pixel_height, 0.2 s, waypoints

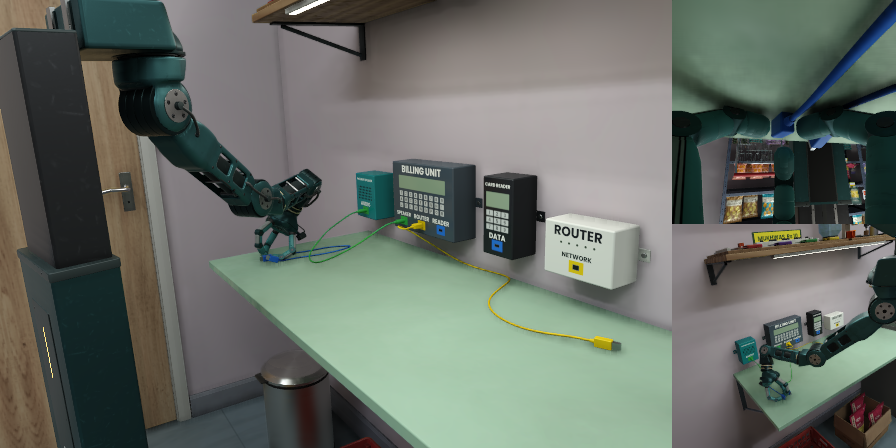R -223 408 1432, -43 74 -51, 41 -34 -85, 27, tips 0 -22 137, 18 10 136, -19 11 136. Base. Camera 420, -1 22 98, 100 6 0

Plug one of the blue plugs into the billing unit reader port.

R265257009500500500501t500500501i502501502m500500500
